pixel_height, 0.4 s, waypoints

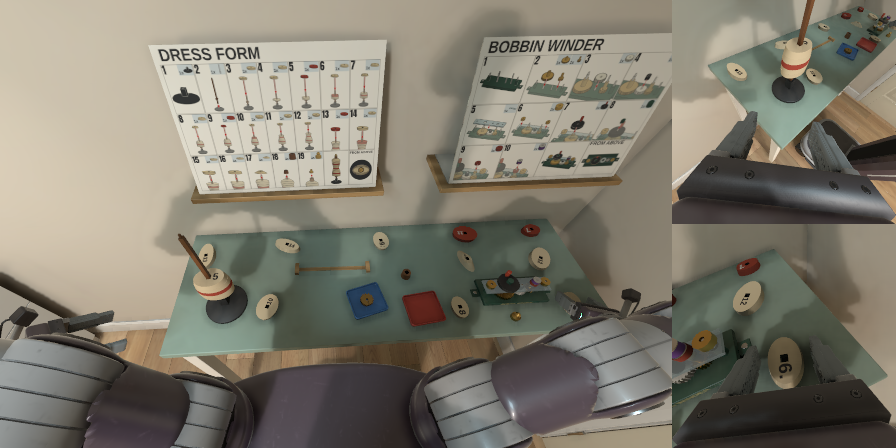R 675 765 347, 18 61 77, 97 1 -23, 69. L -477 620 211, 57 61 55, 68 1 -73, 72. Base. Camera 787, 0 77 63, 100 0 0

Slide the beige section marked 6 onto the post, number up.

R574299022500500499474 L112330168501501500500 B500500500
